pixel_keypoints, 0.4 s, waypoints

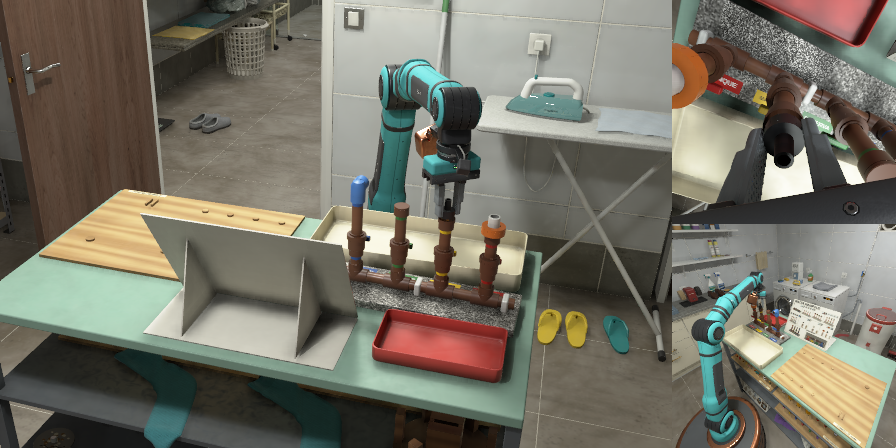R 237 -31 1623, -1 89 46, -94 14 -31, 30. Base. Camera 1811, 2 -89 -46

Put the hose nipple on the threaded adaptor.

R615398500623473501596479499 B500500500
